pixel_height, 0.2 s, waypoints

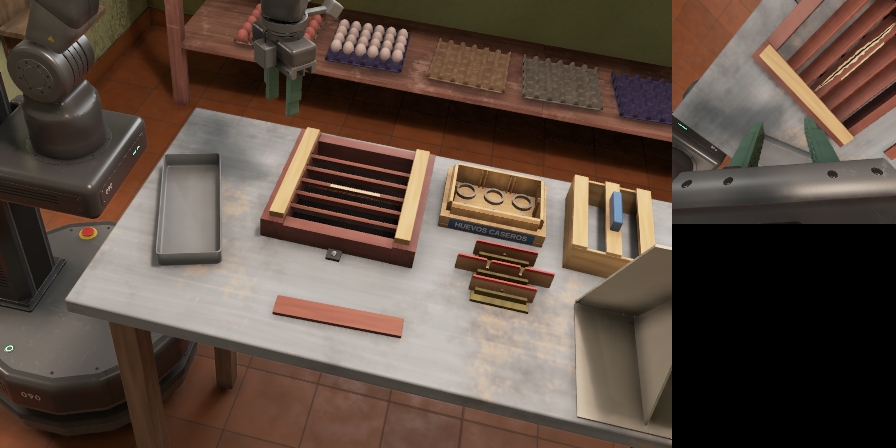R -39 652 981, 0 100 0, 62 0 -79, 46. Base. Camera 808, 5 69 73, 100 -8 0

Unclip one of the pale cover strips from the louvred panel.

R292107156500466500500 B500500500
